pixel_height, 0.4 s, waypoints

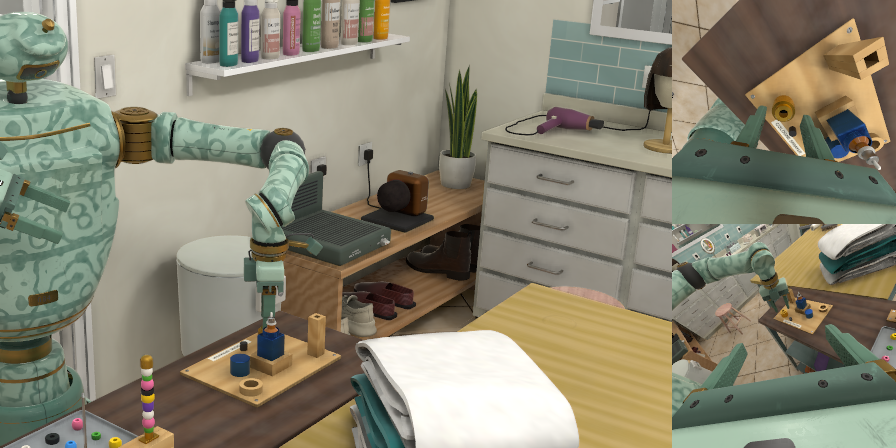R -445 552 1559, 89 43 18, 15 12 -98, 110. L -98 763 1656, -1 100 0, 12 0 -99, 48. Camera 822, 1 33 94, 100 -4 0

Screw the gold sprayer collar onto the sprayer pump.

R057218270 L267325041500500500500
